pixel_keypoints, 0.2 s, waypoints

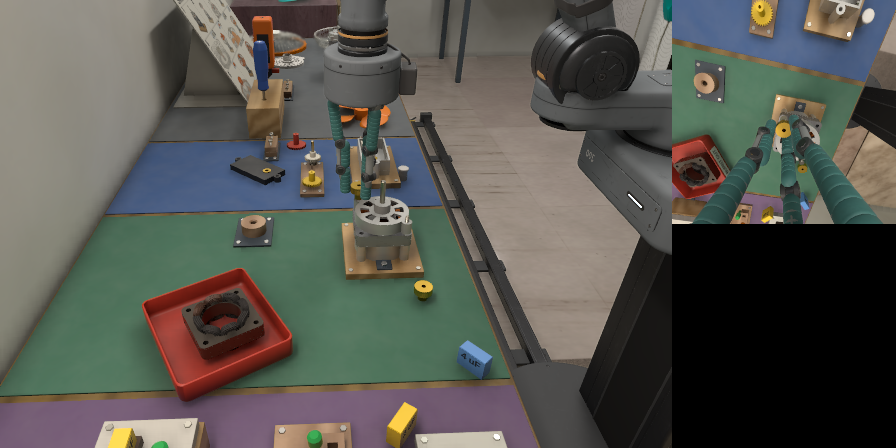R 35 -60 777, 0 83 56, 55 -47 69, 25. Base. Camera 489, -1 -83 -56

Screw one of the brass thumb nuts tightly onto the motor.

R524326500511444510532434491
